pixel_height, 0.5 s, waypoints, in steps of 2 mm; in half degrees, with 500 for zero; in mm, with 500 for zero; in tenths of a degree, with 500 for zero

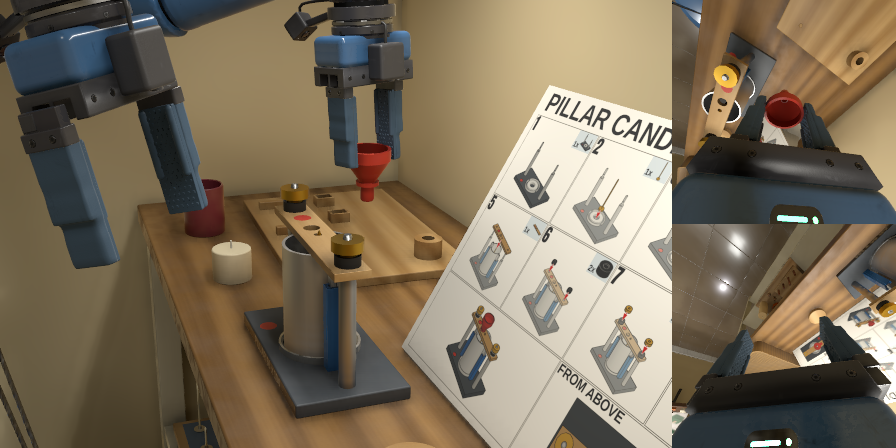R -125 172 523, 24 97 -6, 37 -3 93, 94. L 33 218 890, 5 100 -5, 78 -1 63, 49. Base. Camera 1254, 0 32 95, 100 0 0

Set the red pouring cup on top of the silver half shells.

R141217541 L316157526498521500497 B500500500
